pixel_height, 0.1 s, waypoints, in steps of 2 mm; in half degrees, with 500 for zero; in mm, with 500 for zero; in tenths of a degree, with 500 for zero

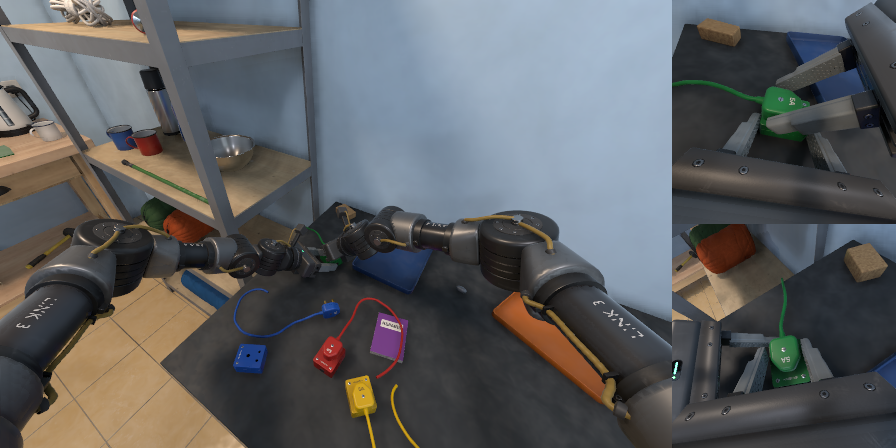R -19 582 582, -41 71 57, 82 0 58, 46. L -31 613 565, 68 56 48, 58 0 -82, 65. Base. Camera 1431, 0 64 77, 100 0 0

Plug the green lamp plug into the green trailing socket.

R329247425500500500506 L325259408501501500516 B500500500
